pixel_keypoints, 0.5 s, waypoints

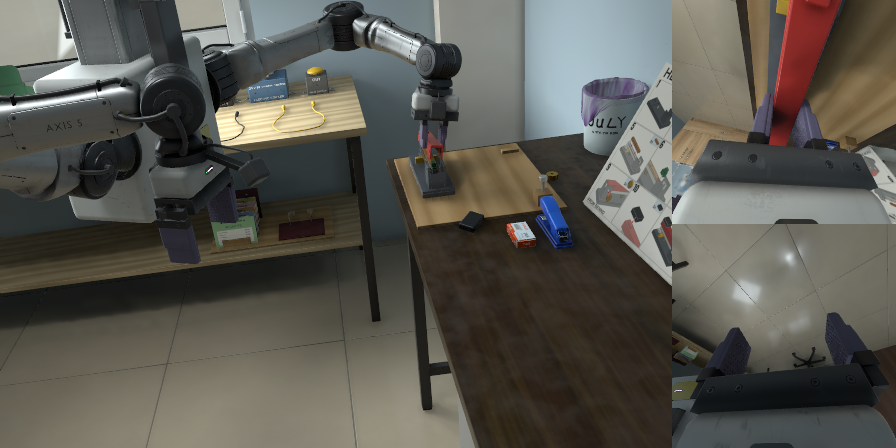R -166 10 887, 12 88 46, -32 47 -82, 94. L 210 -178 1530, -4 96 28, 100 3 3, 26. Base. Camera 669, -12 -88 -46

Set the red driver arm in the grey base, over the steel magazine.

R347379500 L597293500597377500588377500 B500500500
